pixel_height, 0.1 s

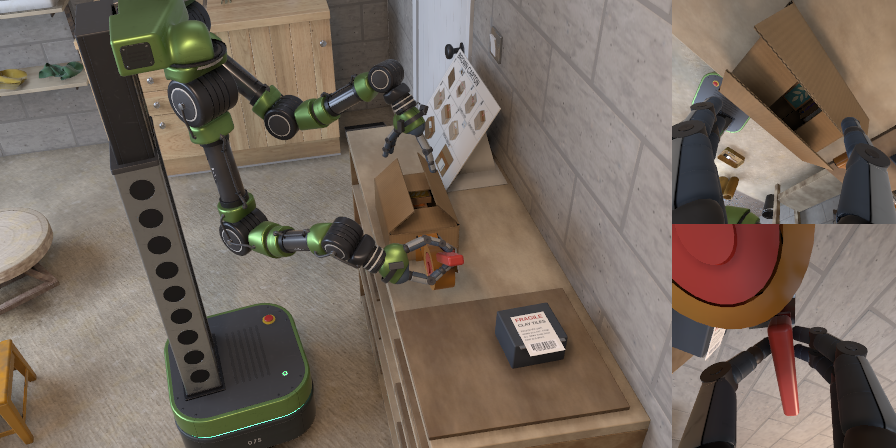R 167 990 1129, 99 0 11, -6 -82 57, 16, tips 0 -18 145, 12 15 145, -12 16 146. L 123 982 1527, 0 100 0, 75 -1 -66, 126, tips 0 75 146, 12 -74 147, -12 -74 146. Base. Camera 1193, -5 61 79, 100 8 0

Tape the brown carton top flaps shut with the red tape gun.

R444258195503500501485t500520491i500485493m500483493 L409161202500500500499t500499501i500500500m500500500 B500500500
